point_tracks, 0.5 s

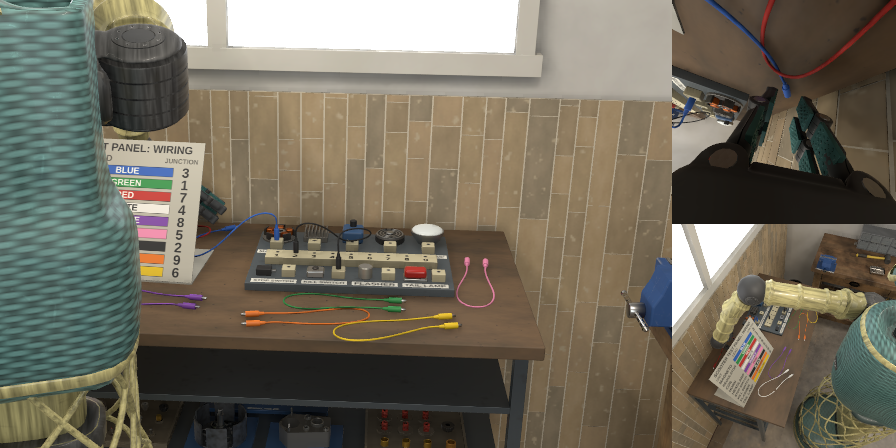R -293 -35 2141, 72 58 39, -22 -34 91, 28. Base. Camera 775, 2 -94 -35
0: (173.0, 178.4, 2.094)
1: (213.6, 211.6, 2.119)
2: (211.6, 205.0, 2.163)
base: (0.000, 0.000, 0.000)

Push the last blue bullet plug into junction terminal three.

0: (186.9, 188.7, 2.108)
1: (227.5, 220.8, 2.133)
2: (225.6, 214.3, 2.175)
